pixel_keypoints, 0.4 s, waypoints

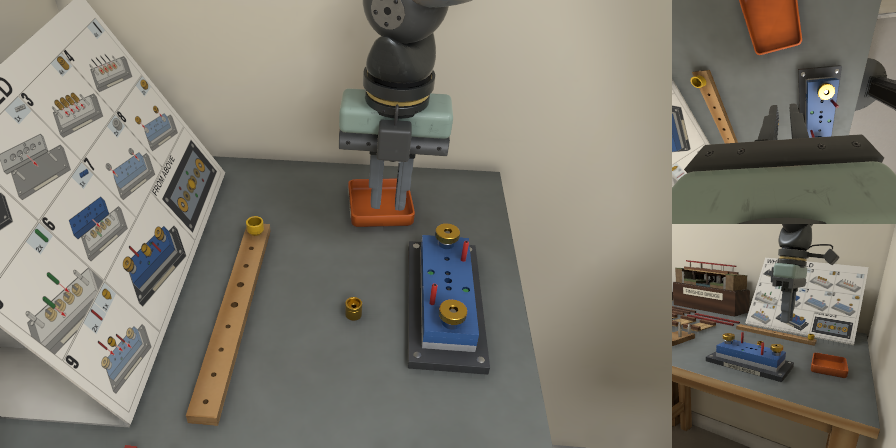R 59 -31 688, -1 76 65, 100 7 -6, 16. Base. Camera 532, 0 -77 -64

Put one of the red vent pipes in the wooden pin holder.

R639357483606495485639498484 B500500500
